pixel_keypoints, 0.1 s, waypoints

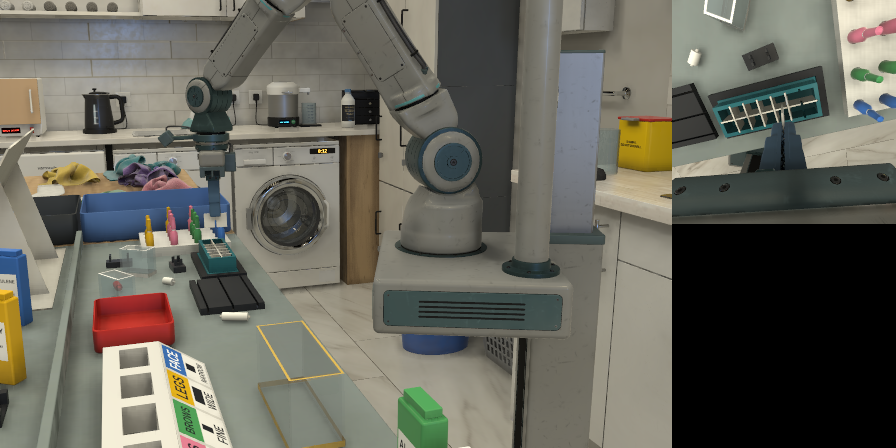R -239 -27 1401, 2 98 21, -14 -21 97, 1. Base. Camera 381, -1 -98 -21

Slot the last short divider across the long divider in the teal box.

R373410522377498525375496520 B500500500
